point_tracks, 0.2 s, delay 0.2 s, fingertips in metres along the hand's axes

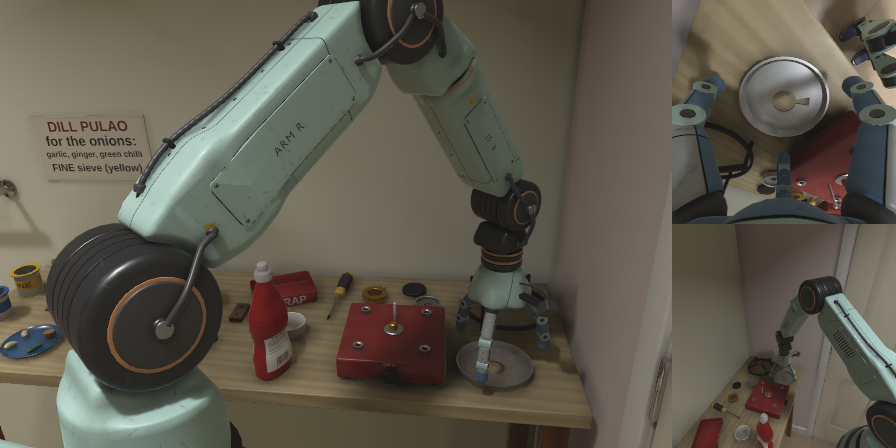R 257 197 901, 5 92 39, -100 6 0, 139, tips 0 -78 147, 67 39 147, -67 39 147. Base. Camera 598, -5 -92 -40
0: (498.8, 279.6, 0.854)
1: (543.0, 341.8, 0.902)
2: (445.2, 347.7, 0.901)
3 thumb: (0.000, -0.078, 0.147)
4 index: (0.067, 0.039, 0.147)
5 middle: (-0.067, 0.039, 0.147)
base: (0.000, 0.000, 0.000)

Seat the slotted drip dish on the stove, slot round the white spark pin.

0: (498.6, 281.3, 0.855)
1: (542.4, 342.5, 0.905)
2: (445.4, 350.1, 0.900)
